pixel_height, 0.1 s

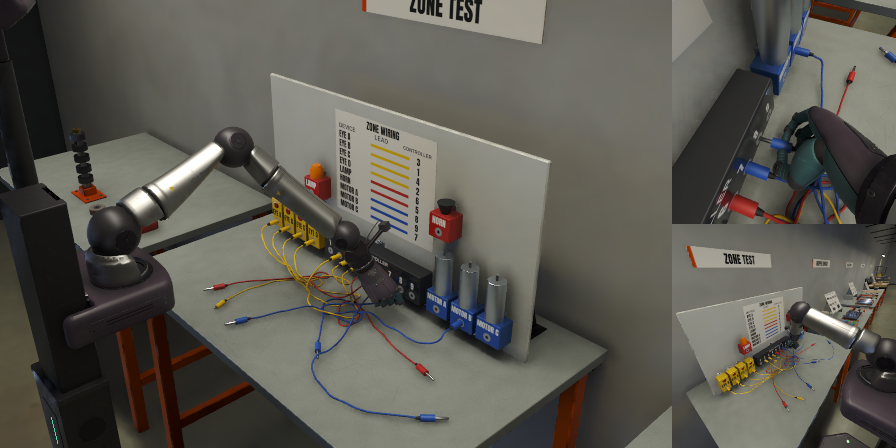R 121 1030 1614, 17 85 50, 60 31 -74, 3, tips 18 33 106, 20 58 108, 7 45 62, -10 43 56, -22 42 51. Base. Camera 1077, -1 45 89, 100 2 0

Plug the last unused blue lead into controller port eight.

R389296048500500500497t500509496i501490494m500501499r500500500l500500500 B500500500
